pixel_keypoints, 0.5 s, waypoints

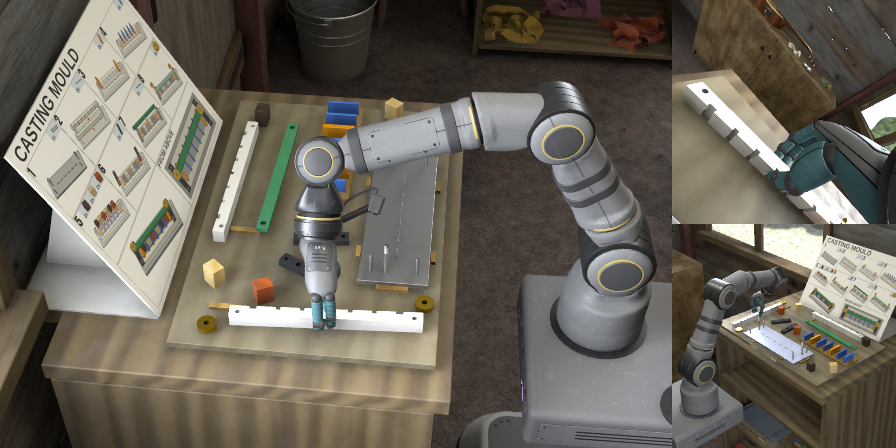R -14 125 1434, 1 72 69, -8 69 -72, 12, tips 13 26 104, 20 50 105, 6 51 105. Base. Camera 1112, -1 -73 -69

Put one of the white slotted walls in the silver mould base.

R488499477490587476489603482t502516495i498491497m499494498 B500500500
